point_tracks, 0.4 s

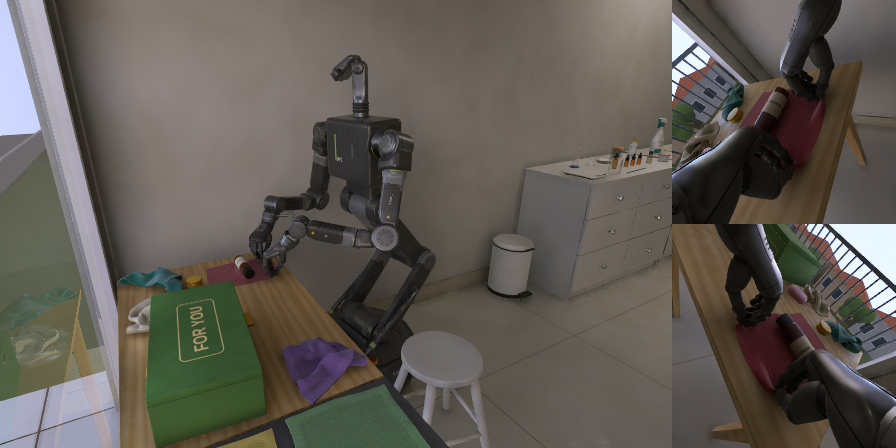R -296 133 1658, 1 94 35, -52 30 -80, 0, tips 17 48 120, 22 58 125, 5 55 124, -12 53 122, -27 55 109. L -227 181 1527, 1 94 35, 98 6 -18, 0, tips 17 -49 120, 22 -60 125, 4 -54 123, -12 -54 122, -27 -56 109. Base. Camera 1419, -1 -94 -35
0: (261.2, 228.2, 1.616)
1: (264.9, 254.3, 1.666)
2: (261.7, 256.1, 1.650)
3: (0.017, 0.048, 0.120)
4: (0.022, 0.058, 0.125)
5: (0.005, 0.055, 0.124)
6: (-0.012, 0.053, 0.122)
7: (-0.027, 0.055, 0.109)
10: (273.5, 241.6, 1.485)
11: (277.9, 270.8, 1.526)
12: (272.9, 270.3, 1.529)
13: (0.017, -0.049, 0.120)
14: (0.022, -0.060, 0.125)
15: (0.004, -0.054, 0.123)
16: (-0.012, -0.054, 0.122)
17: (-0.027, -0.056, 0.109)
base: (0.000, 0.000, 0.000)

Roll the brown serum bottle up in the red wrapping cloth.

0: (260.6, 226.0, 1.612)
1: (264.4, 252.3, 1.662)
2: (261.2, 254.1, 1.646)
3: (0.019, 0.065, 0.112)
4: (0.020, 0.041, 0.119)
5: (0.004, 0.049, 0.122)
6: (-0.012, 0.052, 0.122)
7: (-0.027, 0.054, 0.109)
10: (272.9, 239.7, 1.483)
11: (277.6, 269.0, 1.523)
12: (272.6, 268.6, 1.527)
13: (0.018, -0.066, 0.112)
14: (0.020, -0.042, 0.119)
15: (0.005, -0.050, 0.122)
16: (-0.012, -0.053, 0.122)
17: (-0.027, -0.055, 0.109)
